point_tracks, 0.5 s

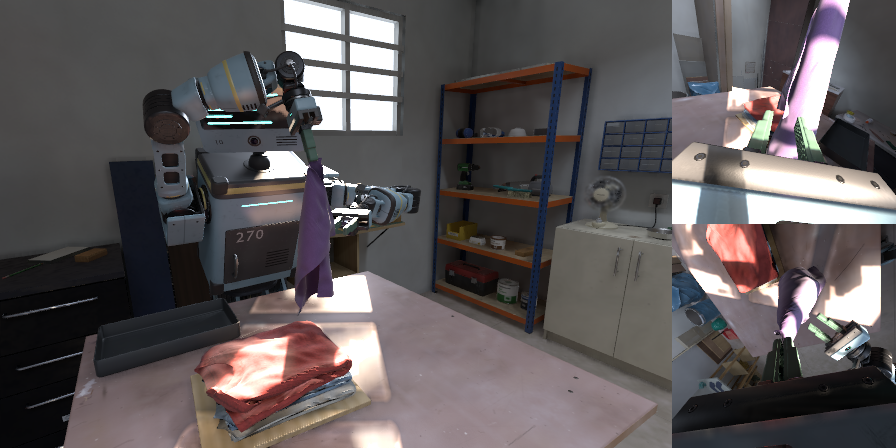R -56 -159 814, 25 97 -1, -30 9 95, 2. L 8 15 907, -37 31 -88, -93 -7 36, 31. Base. Camera 1330, -2 -98 -22
0: (298.4, 106.8, 0.816)
1: (312.3, 154.4, 0.804)
2: (310.1, 157.0, 0.825)
10: (352.6, 215.7, 1.012)
11: (328.9, 228.0, 0.916)
12: (347.1, 229.5, 0.897)
base: (0.000, 0.000, 0.000)

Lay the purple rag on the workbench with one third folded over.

0: (298.3, 106.4, 0.816)
1: (312.3, 153.9, 0.803)
2: (309.9, 156.7, 0.826)
10: (351.5, 218.8, 0.989)
11: (327.0, 231.8, 0.893)
12: (345.6, 233.4, 0.874)
